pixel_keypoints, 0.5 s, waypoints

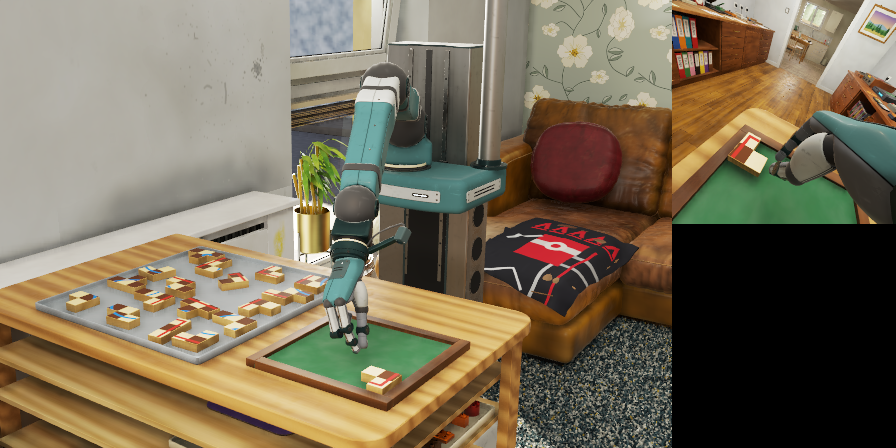R 36 192 1342, 27 96 7, -58 22 -78, 0, tips 15 37 125, 16 57 126, 6 43 74. Base. Camera 610, 0 -96 -27

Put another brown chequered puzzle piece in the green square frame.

R473499607487590622475600611t500485500i499515500m500500499 B500500500
